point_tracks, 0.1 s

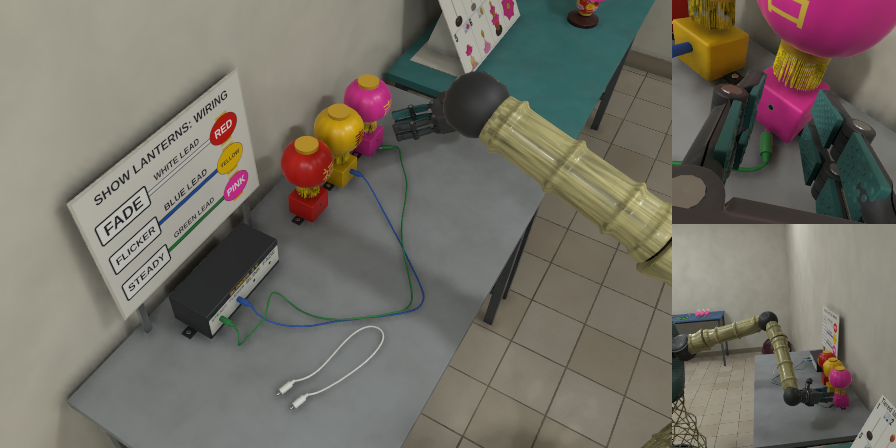R 166 -252 1642, -95 20 25, 2 -74 67, 39. Base. Camera 1142, 1 -66 -75
0: (447.1, 112.8, 1.613)
1: (400.8, 131.6, 1.623)
2: (399.8, 116.7, 1.662)
base: (0.000, 0.000, 0.000)

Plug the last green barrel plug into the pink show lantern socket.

0: (446.3, 113.5, 1.613)
1: (400.1, 132.2, 1.623)
2: (399.0, 117.3, 1.662)
